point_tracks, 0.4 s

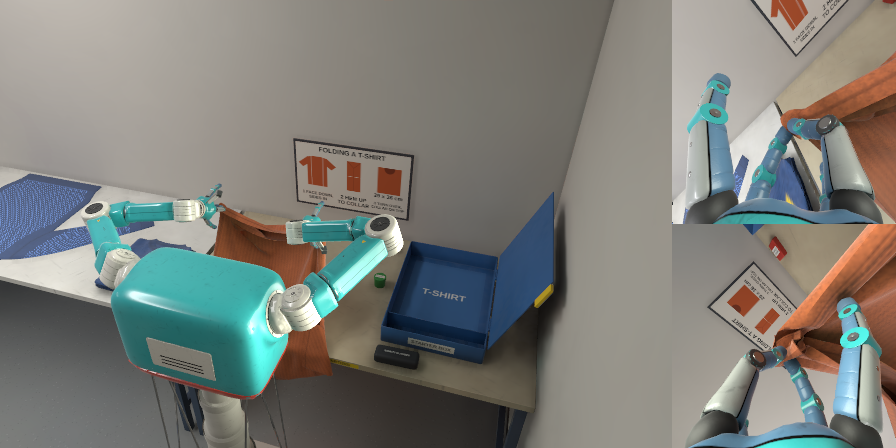R -58 4 1872, 29 -10 95, -95 -17 27, 0, tips 0 -5 124, 75 0 122, 0 8 123, -75 0 122. L -432 -64 1970, 29 -9 95, 95 18 -27, 0, tips 0 14 120, 76 0 122, 0 5 121, -76 0 122. Base. Camera 1456, -1 -82 -58
0: (306.5, 227.9, 1.757)
1: (320.9, 224.7, 1.869)
2: (315.5, 223.7, 1.874)
3: (0.000, -0.005, 0.124)
4: (0.075, 0.000, 0.122)
5: (0.000, 0.008, 0.123)
6: (-0.075, 0.000, 0.122)
10: (198.4, 207.7, 1.855)
11: (218.3, 205.9, 1.967)
12: (213.4, 205.0, 1.972)
13: (0.000, 0.014, 0.120)
14: (0.076, 0.000, 0.122)
15: (0.000, 0.005, 0.121)
16: (-0.076, 0.000, 0.122)
base: (0.000, 0.000, 0.000)

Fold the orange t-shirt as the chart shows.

0: (311.4, 225.4, 1.800)
1: (325.0, 223.1, 1.912)
2: (319.7, 222.1, 1.917)
3: (0.000, 0.026, 0.098)
5: (0.000, -0.029, 0.088)
10: (205.6, 205.7, 1.898)
11: (224.5, 205.0, 2.011)
12: (219.7, 204.1, 2.016)
13: (0.000, -0.009, 0.105)
15: (0.000, 0.036, 0.086)
